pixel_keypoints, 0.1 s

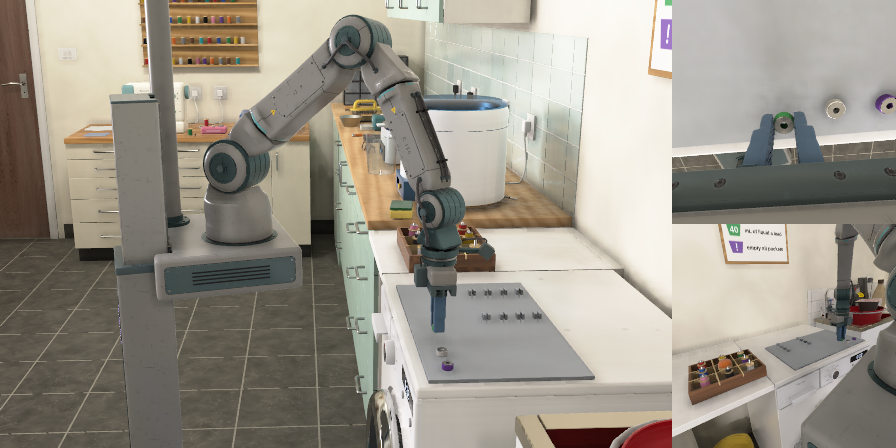R 192 187 1484, 1 97 26, 4 26 -96, 19. Base. Camera 624, 0 -96 -27

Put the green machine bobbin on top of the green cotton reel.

R604520503601608497604614510 B500500500
